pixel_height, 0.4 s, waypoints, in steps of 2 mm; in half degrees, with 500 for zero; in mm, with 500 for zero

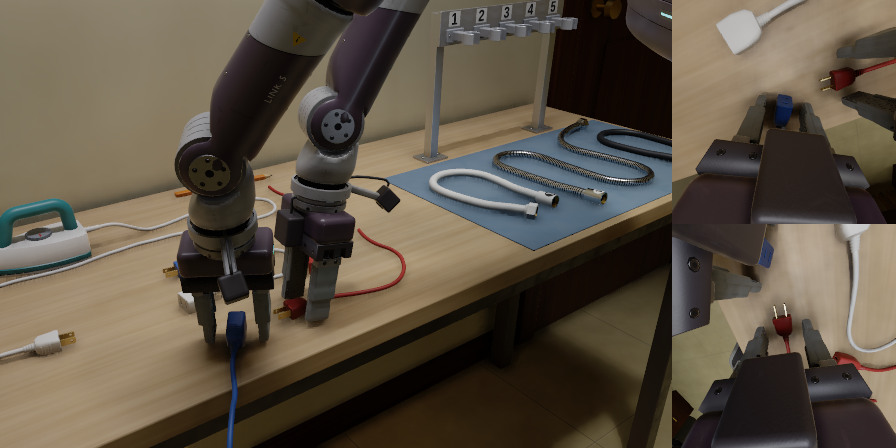R -40 426 683, -15 98 -9, -52 0 85, 50. L -115 423 620, 1 98 18, 100 -1 5, 50. Camera 1224, 0 43 90, 100 1 0

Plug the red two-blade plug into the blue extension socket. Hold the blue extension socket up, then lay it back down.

R304299398500500500500 L236327399500500501500
